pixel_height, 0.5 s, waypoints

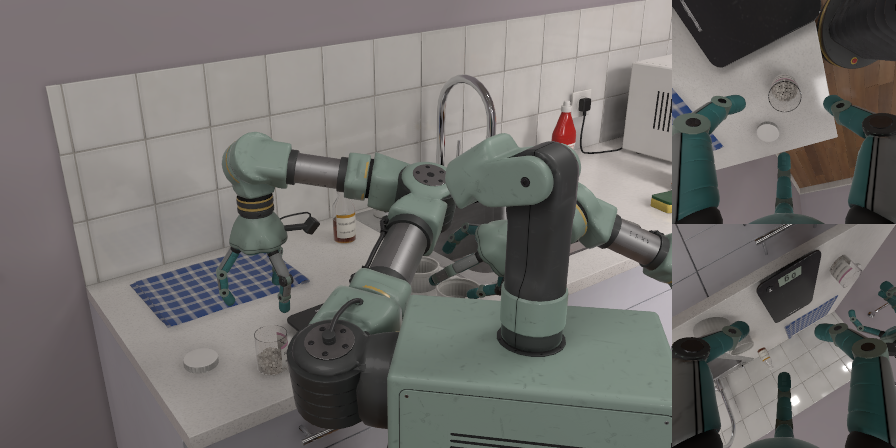R 177 561 1089, -63 63 46, -68 -73 8, 81, tips 0 -52 147, 40 24 147, -41 24 147. L -147 584 1083, 0 100 0, 66 0 -75, 97, tips 0 57 146, 49 -28 147, -49 -28 147. Camera 735, -2 39 92, 100 4 0

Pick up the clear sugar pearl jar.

R413292130505480558503t500502500i503502500m497502500 L267303130500517500501t500501501i501500500m499500500
